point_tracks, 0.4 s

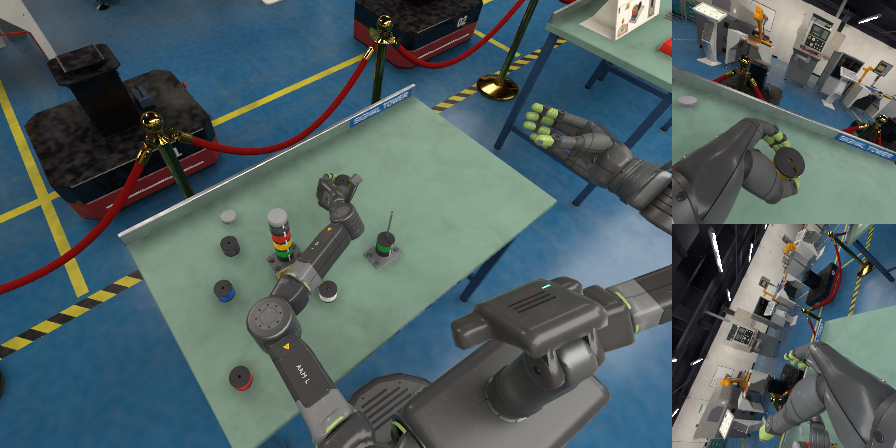R 333 -162 606, -93 -34 13, 32 -60 73, 96, tips 15 -12 123, 21 106 124, 4 106 125, -13 107 122, -28 104 102. L 16 -121 1098, 39 -32 86, 88 40 -26, 43, tips 15 -16 124, 24 -74 125, 6 -74 125, -10 -41 57, -22 -41 52. Base. Camera 970, 1 -56 -83
0: (614.8, 146.7, 0.590)
1: (542.0, 139.5, 0.563)
2: (536.2, 110.5, 0.648)
3: (0.015, -0.012, 0.123)
4: (0.021, 0.106, 0.124)
5: (0.004, 0.106, 0.125)
6: (-0.013, 0.107, 0.122)
7: (-0.028, 0.104, 0.102)
10: (323.4, 192.3, 0.995)
11: (349.9, 186.1, 1.090)
12: (331.2, 178.3, 1.106)
13: (0.015, -0.016, 0.124)
14: (0.024, -0.074, 0.125)
15: (0.006, -0.074, 0.125)
16: (-0.010, -0.041, 0.057)
17: (-0.022, -0.041, 0.052)
base: (0.000, 0.000, 0.000)

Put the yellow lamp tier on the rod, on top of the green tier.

0: (615.0, 146.8, 0.590)
1: (542.2, 139.6, 0.563)
2: (536.4, 110.5, 0.648)
10: (324.9, 191.6, 0.919)
11: (359.4, 191.7, 1.001)
12: (347.2, 181.7, 1.020)
13: (0.017, -0.041, 0.119)
14: (0.023, -0.062, 0.123)
15: (0.006, -0.063, 0.122)
16: (-0.010, -0.043, 0.056)
17: (-0.022, -0.042, 0.051)
